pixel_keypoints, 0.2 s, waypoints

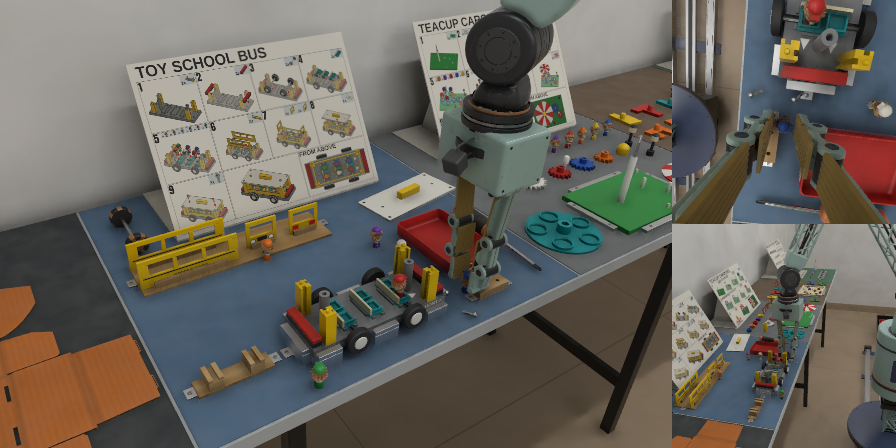R 200 68 896, -2 84 54, -53 -47 71, 29. Base. Camera 579, 2 -84 -54

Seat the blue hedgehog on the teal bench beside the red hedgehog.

R644463500640576505624557495 B500500500
